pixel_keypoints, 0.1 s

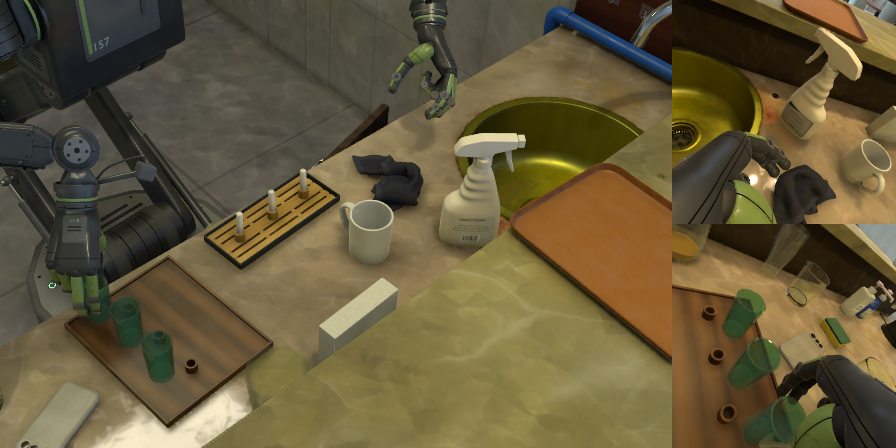R -369 101 1410, -3 70 72, 2 72 -70, 54, tips 15 14 124, 23 83 125, 6 83 125, -10 40 66, -22 39 60. L 137 -223 1643, -58 81 0, -81 -57 15, 64, tips 15 -7 124, 24 -86 125, 6 -86 125, -10 -40 66, -21 -39 60. Base. Camera 1153, 2 -70 -71

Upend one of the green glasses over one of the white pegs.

R247516500264572498256621502t500508500i500494500m500495500r500501499l500500498 L614231500555292500595333500t500500500i500500500m500501500r500499500l500500499 B500500500
